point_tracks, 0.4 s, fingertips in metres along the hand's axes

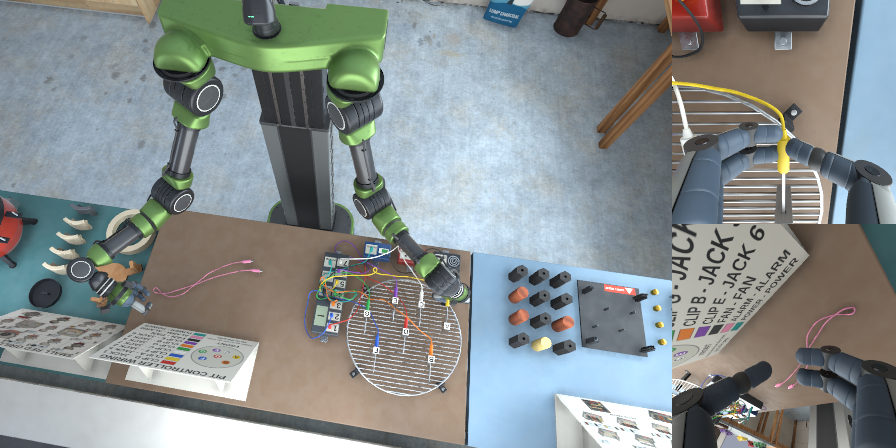R -613 253 1406, 41 35 85, -62 -57 53, 22, tips 0 -20 129, 12 19 131, -12 19 131. L 388 260 1490, 2 34 94, 97 23 -10, 4, tips 0 10 126, 12 -10 129, -12 -11 130. Base. Camera 2389, 0 -41 -91
0: (118.1, 292.4, 1.305)
1: (151.1, 304.4, 1.395)
2: (146.1, 295.8, 1.417)
3 thumb: (0.000, -0.020, 0.129)
4 index: (0.012, 0.019, 0.131)
5 middle: (-0.012, 0.019, 0.131)
10: (454.9, 291.0, 1.377)
11: (449.8, 298.5, 1.489)
12: (443.1, 296.8, 1.491)
13 thumb: (0.000, 0.010, 0.126)
14 index: (0.012, -0.010, 0.129)
15 middle: (-0.012, -0.011, 0.130)
base: (0.000, 0.000, 0.000)

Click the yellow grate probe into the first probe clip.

0: (118.0, 292.4, 1.305)
1: (151.1, 304.4, 1.395)
2: (146.0, 295.8, 1.417)
4 index: (0.012, 0.019, 0.130)
10: (454.6, 294.8, 1.372)
11: (449.0, 301.9, 1.484)
12: (443.2, 300.5, 1.486)
13 thumb: (0.000, 0.003, 0.122)
14 index: (0.012, -0.003, 0.125)
15 middle: (-0.012, -0.002, 0.125)
